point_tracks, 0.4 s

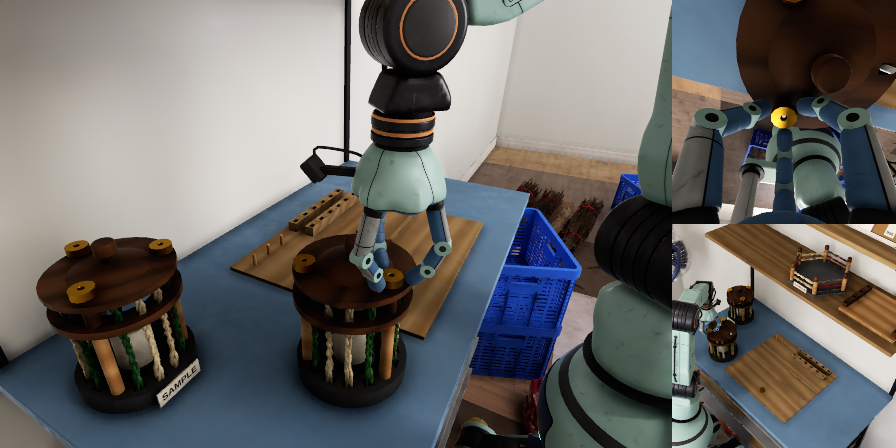R 63 53 461, 0 89 47, 70 -33 63, 32, tips 0 -24 146, 22 11 147, -20 12 146. Base. Camera 1258, 0 -88 -47
0: (398.0, 169.8, 0.406)
1: (376.1, 279.0, 0.445)
2: (403.9, 260.5, 0.478)
3: (0.000, -0.024, 0.146)
4: (0.022, 0.011, 0.147)
5: (-0.020, 0.012, 0.146)
base: (0.000, 0.000, 0.000)

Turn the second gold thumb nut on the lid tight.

0: (398.2, 167.0, 0.404)
1: (398.0, 280.8, 0.437)
2: (384.0, 254.9, 0.483)
3: (0.000, -0.024, 0.147)
4: (0.023, 0.011, 0.147)
5: (-0.021, 0.012, 0.146)
